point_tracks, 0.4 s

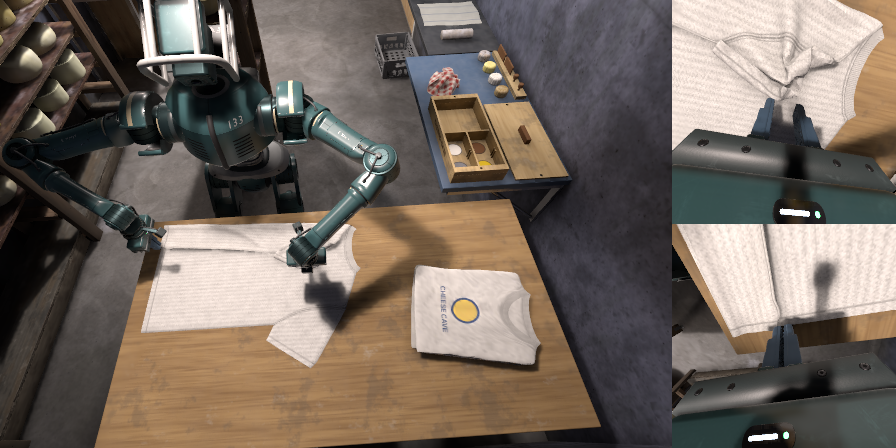R -604 71 1146, 2 43 90, 7 90 -43, 3. L -83 118 1072, 0 23 97, 100 -6 1, 27. Base. Camera 1060, -3 -52 -85
0: (135.9, 229.5, 1.038)
1: (155.9, 241.0, 1.151)
2: (154.8, 247.3, 1.141)
10: (305.1, 255.2, 0.955)
11: (316.0, 260.0, 1.072)
12: (301.0, 260.9, 1.072)
base: (0.000, 0.000, 0.000)

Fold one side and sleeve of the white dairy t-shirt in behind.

0: (135.9, 229.4, 1.038)
1: (156.0, 240.5, 1.152)
2: (154.7, 247.8, 1.141)
10: (305.3, 251.8, 0.985)
11: (316.2, 260.6, 1.098)
12: (301.5, 261.5, 1.098)
